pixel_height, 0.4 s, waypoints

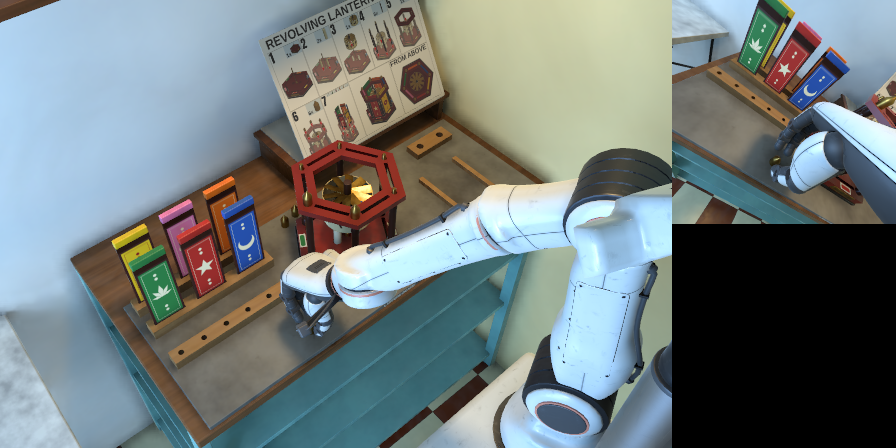R -71 1074 700, 1 100 0, -63 0 78, 27, tips 21 43 177, 34 91 178, 9 91 177, -14 57 94, -30 55 84. Base. Camera 1129, -2 75 66, 100 2 0

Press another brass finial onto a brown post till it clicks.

R311324037500500500500t500499500i500501500r500500500l500500499 B500500500
